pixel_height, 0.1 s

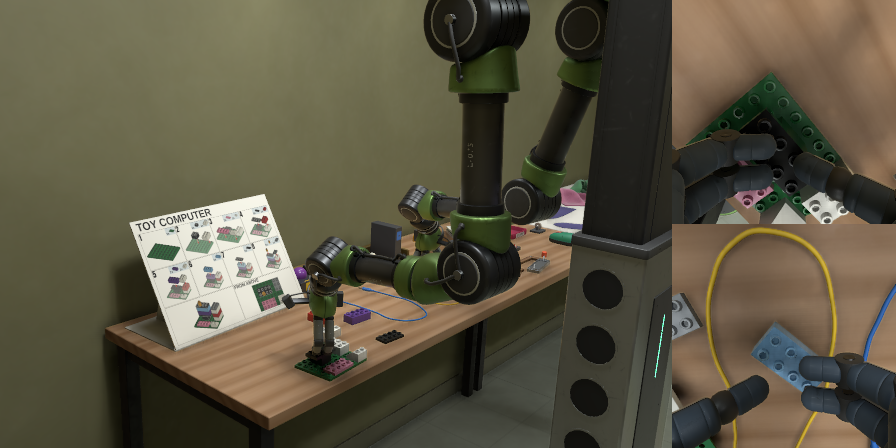R 261 629 1805, 0 100 0, -65 0 -76, 20, tips 0 -19 129, 12 18 131, -12 18 131. L -20 641 1369, -4 100 1, -13 -2 99, 11, tips 0 15 127, 12 -14 128, -12 -14 129. Base. Camera 672, 1 26 97, 100 -2 0

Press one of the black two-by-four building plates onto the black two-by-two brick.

R425278043500500500501t500500500i500500500m500500500 L319351029499500499499t500501500i500499500m500499500 B500500500
